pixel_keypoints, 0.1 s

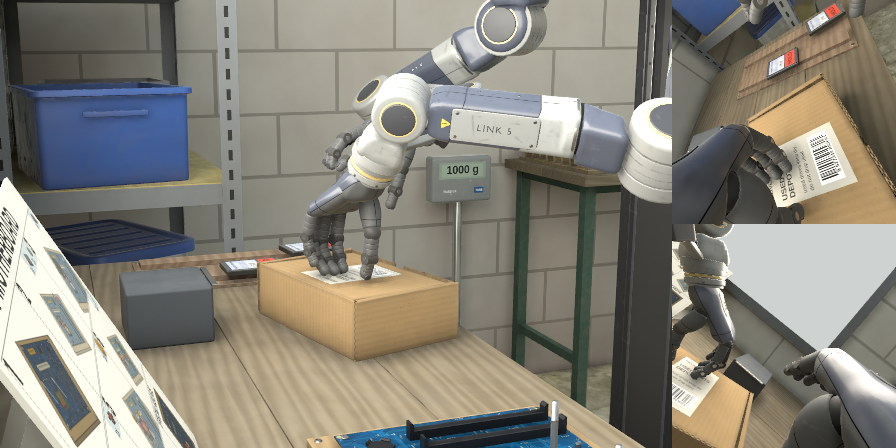R 45 -62 1308, -48 87 -16, -69 -48 -54, 96, tips 15 -12 123, 21 104 125, 4 107 125, -12 106 122, -28 102 104. L 22 56 1152, 5 99 15, 68 8 -73, 34, tips 15 -22 125, 21 -71 125, 4 -71 125, -12 -72 122, -28 -75 109. Base. Camera 1186, -1 -98 -19

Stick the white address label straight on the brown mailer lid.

R565337500553466500502408500t500500500i500502500m500499500r500500500l499503498 L511428500531566498501559501t500500500i500499501m500499501r500500500l500499500 B500500500
